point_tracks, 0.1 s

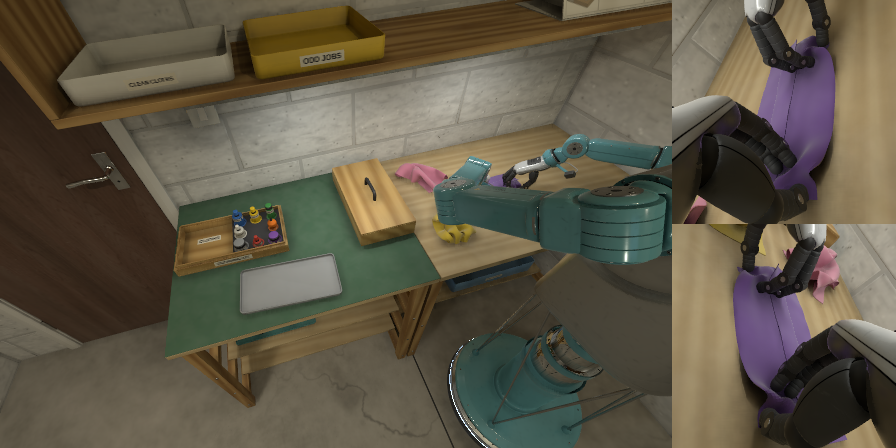R 674 -136 1137, 5 66 75, -92 -26 28, 21, tips 16 33 122, 21 65 124, 4 71 124. L 511 -97 1114, 6 66 75, -59 63 -50, 21, tips 16 -33 122, 21 -66 124, 4 -72 124. Base. Camera 1609, -6 -66 -75
0: (529.0, 160.5, 1.047)
1: (521.0, 187.8, 1.131)
2: (509.2, 185.4, 1.142)
3: (0.016, 0.033, 0.122)
4: (0.021, 0.065, 0.124)
5: (0.004, 0.071, 0.124)
10: (484.3, 170.8, 1.024)
11: (472.2, 199.9, 1.103)
12: (476.2, 193.3, 1.124)
13: (0.016, -0.033, 0.122)
14: (0.021, -0.066, 0.124)
15: (0.004, -0.072, 0.124)
base: (0.000, 0.000, 0.000)

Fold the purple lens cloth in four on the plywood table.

0: (528.5, 161.1, 1.048)
1: (518.4, 187.9, 1.134)
2: (510.9, 186.4, 1.141)
3: (0.017, 0.041, 0.120)
4: (0.020, 0.058, 0.122)
5: (0.004, 0.065, 0.123)
10: (484.3, 171.4, 1.025)
11: (473.0, 199.2, 1.109)
12: (475.5, 195.0, 1.122)
13: (0.017, -0.042, 0.119)
14: (0.021, -0.059, 0.122)
15: (0.004, -0.065, 0.123)
